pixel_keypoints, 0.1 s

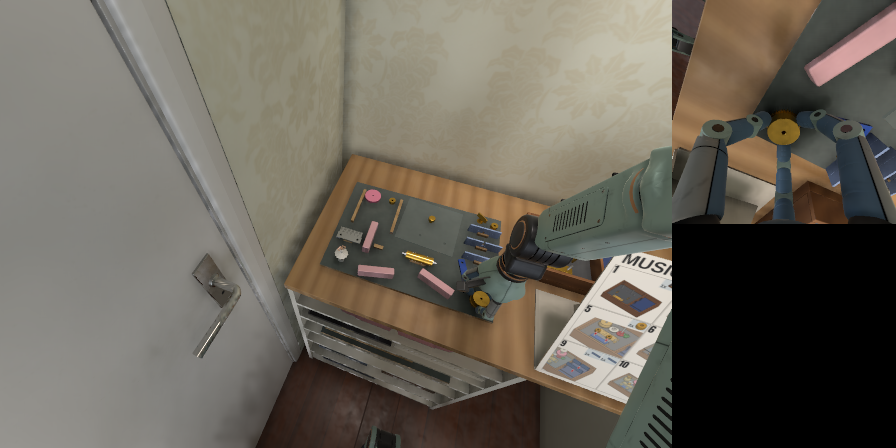R 331 170 702, 0 57 82, 29 -79 55, 36, tips 0 -26 147, 22 13 147, -23 13 146. Base. Camera 699, 0 -58 -82

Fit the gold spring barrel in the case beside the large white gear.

R667576500643622507643598494t500505498i494496498m505497498 B500500500
